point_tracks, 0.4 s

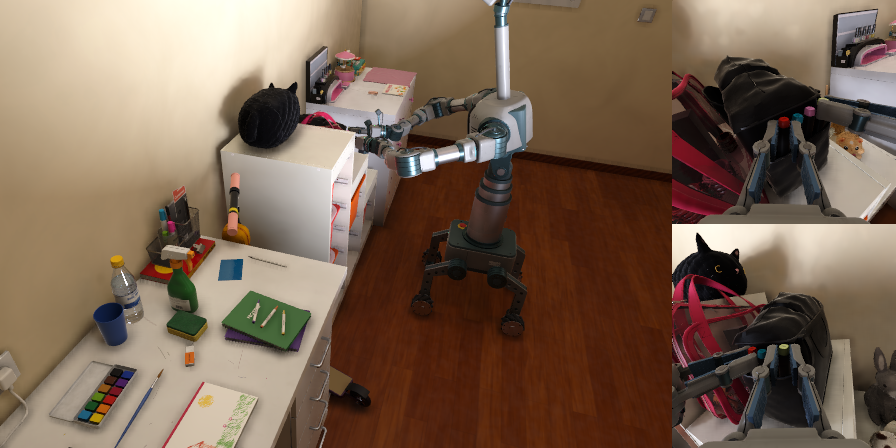R 75 -444 2305, -98 -2 -22, -19 -38 90, 14. L 50 -398 2249, -71 -33 63, 70 -20 69, 14. Base. Camera 1053, 4 -82 -58
0: (375.2, 130.5, 2.330)
1: (351.6, 129.8, 2.289)
2: (350.0, 128.3, 2.320)
10: (365.3, 142.4, 2.174)
11: (348.4, 136.3, 2.261)
12: (343.3, 136.9, 2.238)
base: (0.000, 0.000, 0.000)

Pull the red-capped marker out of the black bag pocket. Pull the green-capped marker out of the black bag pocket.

0: (375.6, 128.1, 2.326)
1: (351.9, 127.2, 2.287)
2: (350.5, 126.0, 2.313)
10: (365.9, 140.1, 2.170)
11: (348.4, 134.1, 2.255)
12: (344.2, 134.6, 2.235)
